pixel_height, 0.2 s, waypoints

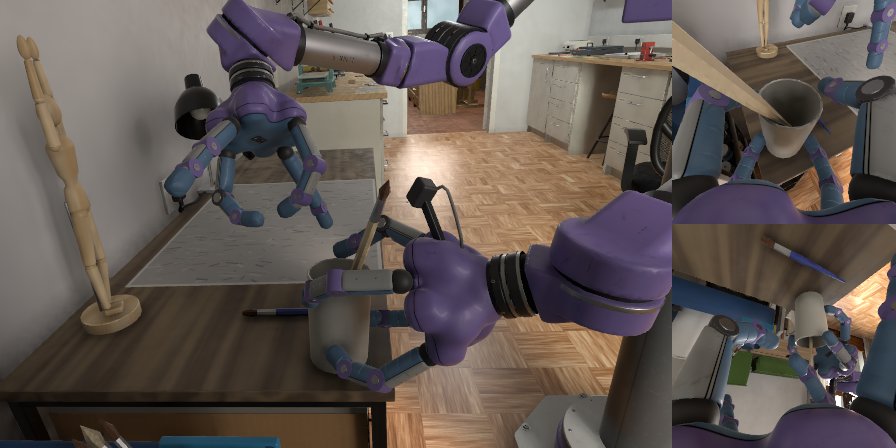R -93 199 488, 12 81 -58, 89 -34 -30, 26, tips 0 -22 163, 146 0 157, 0 23 163, -146 0 157. L -9 287 420, -82 37 43, 9 -66 75, 105, tips 0 73 179, 51 0 178, 2 -51 178, -55 2 179. Camera 361, -2 39 92, 100 6 0

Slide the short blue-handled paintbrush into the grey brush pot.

R265228151507517494500t500500500i499500500m500499499r500500500 L342307074500500500497t500500500i498500499m498503499r506498499
